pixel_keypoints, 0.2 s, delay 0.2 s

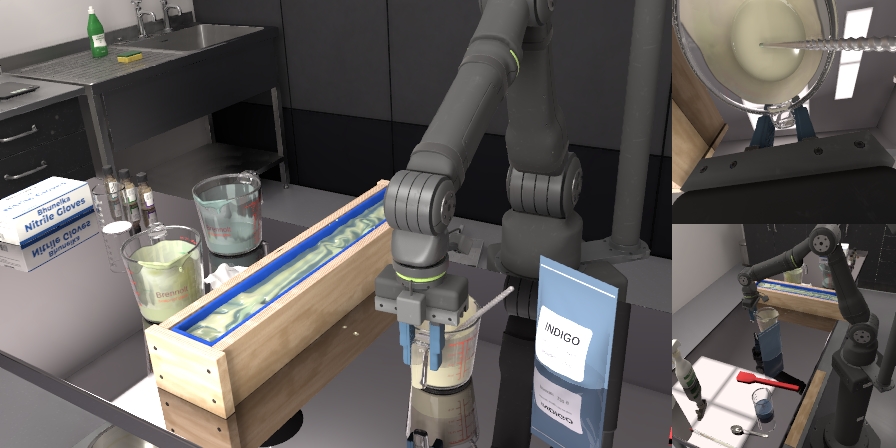R 115 176 965, 7 90 42, 89 14 -44, 26. Camera 656, -7 -90 -43

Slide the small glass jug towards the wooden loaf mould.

R583570497578686491592691503
